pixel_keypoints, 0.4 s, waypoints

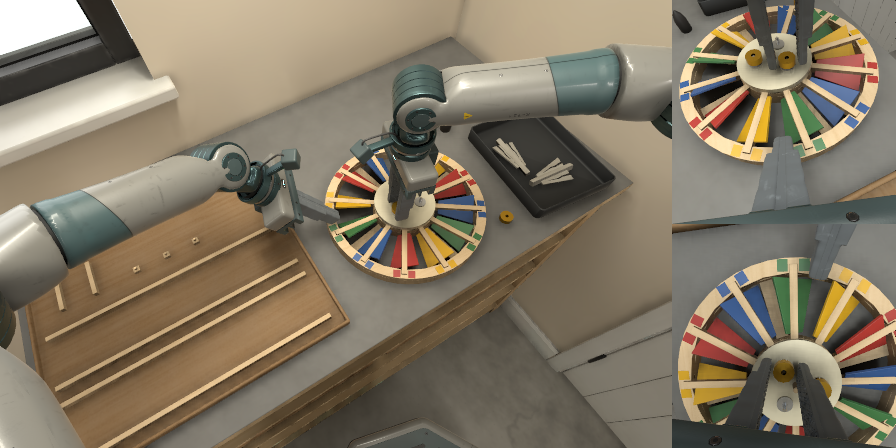R 119 -36 746, 3 51 86, -26 -83 50, 32. L -10 -15 759, 62 26 74, 24 83 -50, 0. Base. Camera 1549, -3 -51 -86

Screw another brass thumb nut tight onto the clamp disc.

R568407492572479498550457489 L450460504495495503493483504 B500500500
